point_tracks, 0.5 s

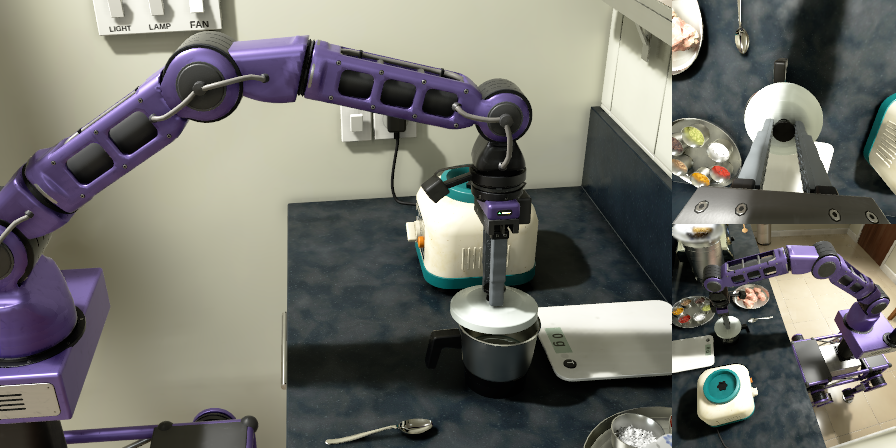R 208 87 1049, 4 91 40, -6 -40 92, 27. Camera 727, -4 -88 -48
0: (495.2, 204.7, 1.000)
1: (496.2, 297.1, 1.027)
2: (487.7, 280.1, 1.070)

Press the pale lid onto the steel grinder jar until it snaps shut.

0: (501.9, 218.5, 0.988)
1: (499.3, 305.1, 1.031)
2: (495.6, 297.2, 1.049)
